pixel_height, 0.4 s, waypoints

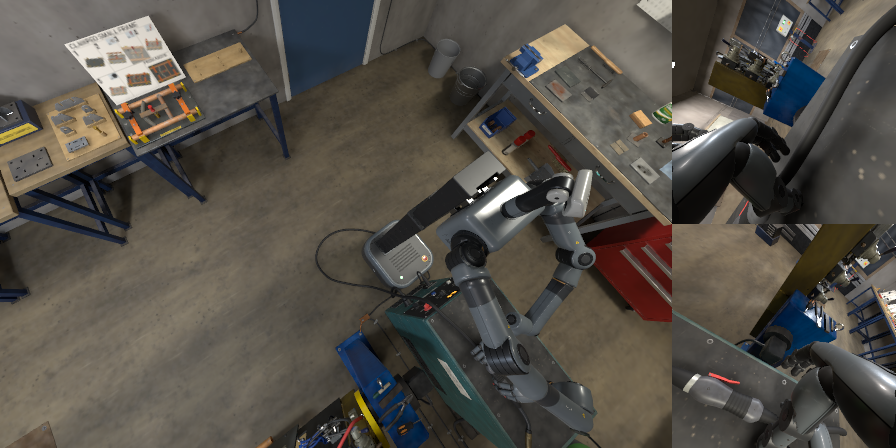R 769 1072 -330, 18 97 16, -90 23 -38, 92, tips 17 -7 123, 29 101 124, 6 101 125, -17 101 122. L 732 1201 -233, 5 90 -43, 81 22 55, 50, tips 17 -13 124, 26 -79 125, 6 -79 125, -15 -79 121. Base. Camera 1227, 6 96 28, 100 -7 0

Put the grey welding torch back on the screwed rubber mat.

R509381180500500500504t500495499i501505499m500505500r499505500 L489348078500500500532t500517500i501482500m500482500r499483500 B500500500
